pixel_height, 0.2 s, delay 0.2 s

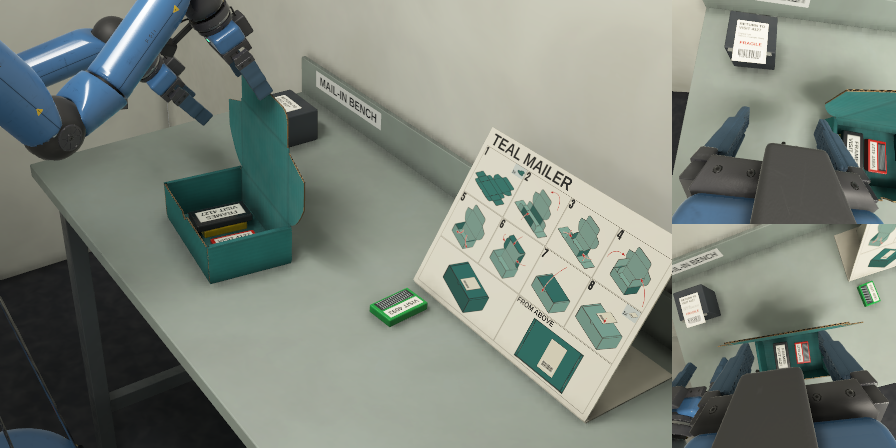R -138 739 1608, 43 88 20, 44 0 -90, 94. L -268 892 1811, 59 75 28, 43 0 -90, 94. Base. Camera 1055, 1 54 84, 100 -1 0

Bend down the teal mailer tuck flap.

R260082305500500501501 L225099157510504471500 B500500500
